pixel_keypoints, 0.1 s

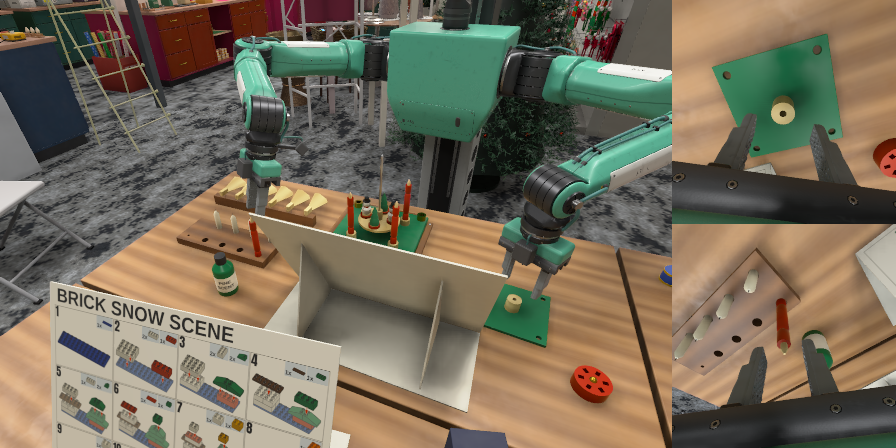R -182 -38 849, -18 88 44, 58 46 -67, 36. L 364 116 736, 2 82 58, 59 45 -67, 54. Base. Camera 606, -3 -82 -57

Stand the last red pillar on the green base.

R422411516412478510425492513 L700513500 B500500500
